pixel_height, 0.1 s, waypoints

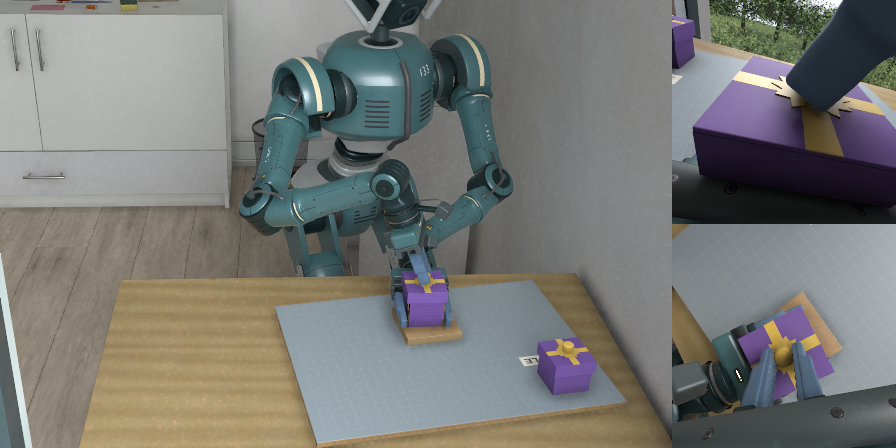R 192 928 1555, 36 93 -4, -17 3 -98, 19. L 198 1010 1523, 8 25 -97, -100 -1 -9, 77. Base. Camera 1054, 1 47 88, 100 -2 0

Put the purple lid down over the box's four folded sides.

R424273128500500500497 L424317044500500500506 B500500500
